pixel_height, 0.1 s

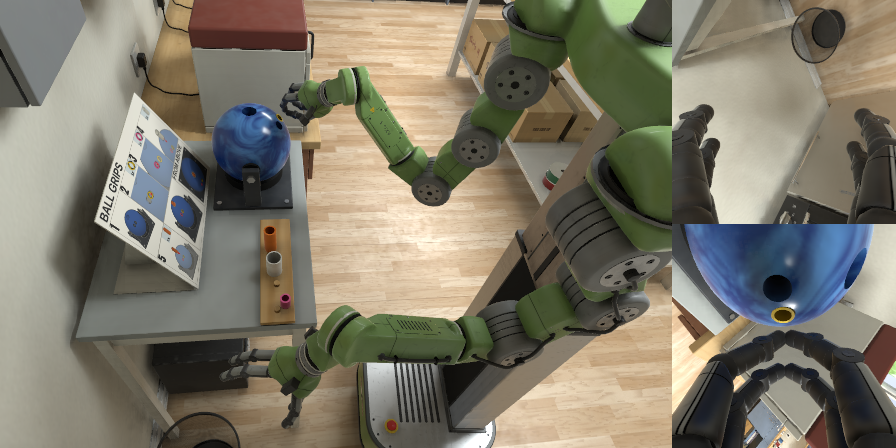R -59 708 994, -59 63 51, -70 -71 7, 0, tips 18 -5 146, 18 8 146, -18 7 146, -18 -6 147. L -69 843 282, -57 82 -8, 78 49 -39, 126, tips 18 74 147, 18 -74 147, -18 -74 147, -18 74 147. Camera 933, 7 77 64, 100 -9 0

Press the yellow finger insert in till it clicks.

R287108216t500503498i500496498m500496498r500505498 L260391090500500500500
